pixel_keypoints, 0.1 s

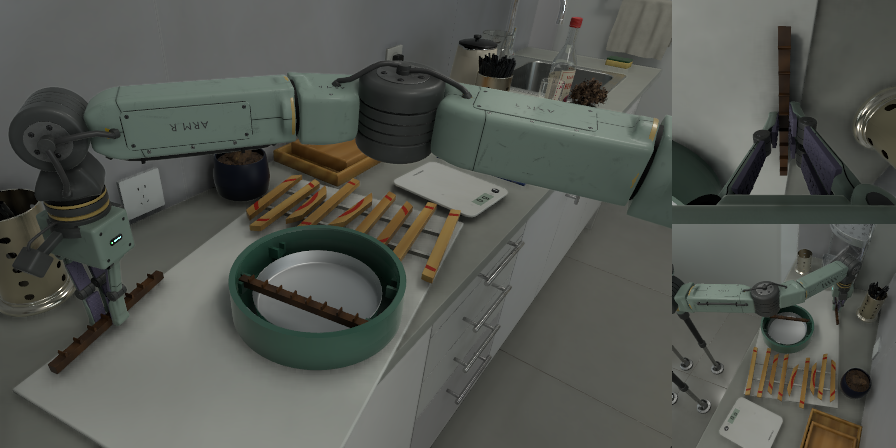R -290 109 619, -2 84 55, -93 -22 29, 11. Base. Camera 467, 2 -84 -54

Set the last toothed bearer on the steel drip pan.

R269485491299606495282601489 B500500500
